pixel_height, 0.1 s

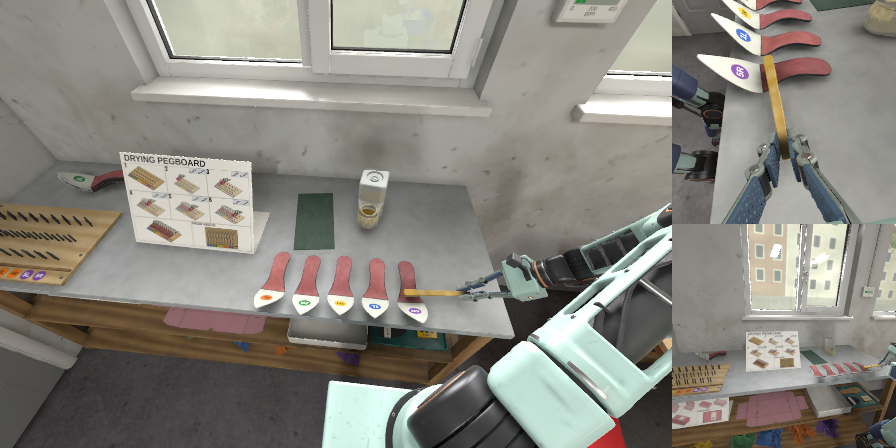R 370 719 369, -65 75 13, 1 -16 99, 13. Base. Head 6 49. Camera 757, 0 75 66, 100 0 0

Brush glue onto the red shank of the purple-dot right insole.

R461280046487500500496 B500500500 E499500
